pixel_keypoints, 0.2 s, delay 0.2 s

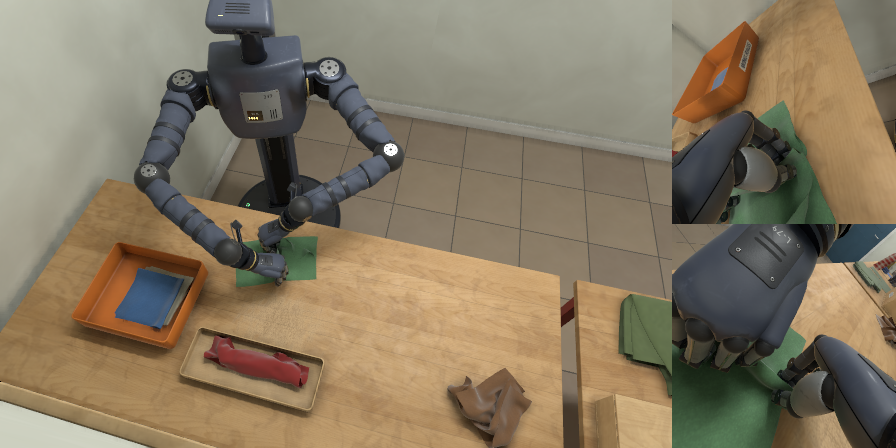R -188 154 1321, 1 53 84, 99 -12 7, 0, tips 14 37 125, 21 51 126, 4 52 126, -13 47 122, -28 49 110. L -203 61 1381, 1 53 85, 99 -13 7, 0, tips 15 -38 125, 21 -55 125, 5 -51 127, -12 -47 122, -27 -49 110. Base. Camera 1219, -1 -53 -85

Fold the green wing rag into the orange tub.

R432537476433566477443564478t502519493i499488496m501495498r500500500l500501500 L430488477t502483494i499507498m500507496r500501500l500500500 B500500500
